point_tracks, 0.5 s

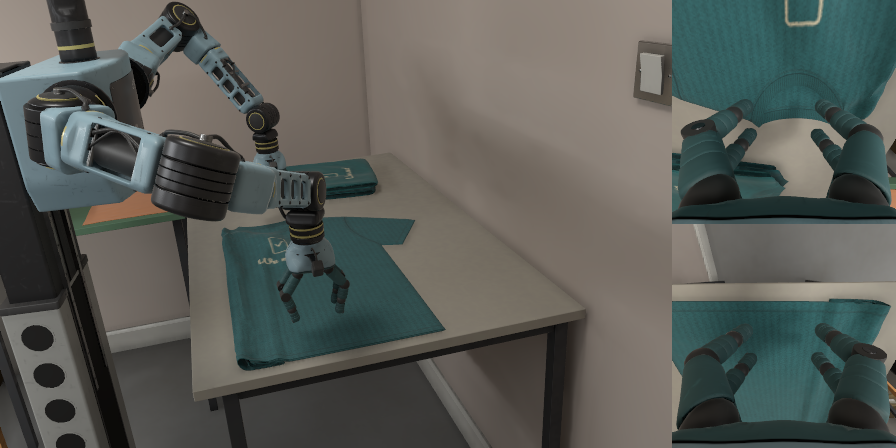R -37 148 1119, 9 92 38, -97 17 -18, 64, tips 19 -40 131, 19 40 131, -19 40 131, -19 -40 131. L -164 -68 1656, 10 91 39, -97 18 -18, 64, tips 19 40 131, 19 -40 131, -19 -40 131, -19 40 131. Base. Camera 643, -9 -92 -38
0: (307.5, 244.5, 1.073)
1: (336.9, 300.3, 1.126)
2: (291.6, 309.1, 1.111)
3: (0.019, -0.040, 0.131)
4: (0.019, 0.040, 0.131)
5: (-0.019, 0.040, 0.131)
6: (-0.019, -0.040, 0.131)
10: (267.5, 154.8, 1.609)
11: (258.3, 200.4, 1.648)
12: (289.1, 195.0, 1.664)
13: (0.019, 0.040, 0.131)
14: (0.019, -0.040, 0.131)
15: (-0.019, -0.040, 0.131)
16: (-0.019, 0.040, 0.131)
base: (0.000, 0.000, 0.000)

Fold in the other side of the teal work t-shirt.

0: (307.1, 244.1, 1.074)
1: (336.7, 299.9, 1.127)
2: (291.1, 308.8, 1.112)
4: (0.019, 0.041, 0.131)
10: (277.3, 146.6, 1.666)
11: (270.8, 191.1, 1.709)
12: (299.5, 183.3, 1.730)
13: (0.019, 0.039, 0.131)
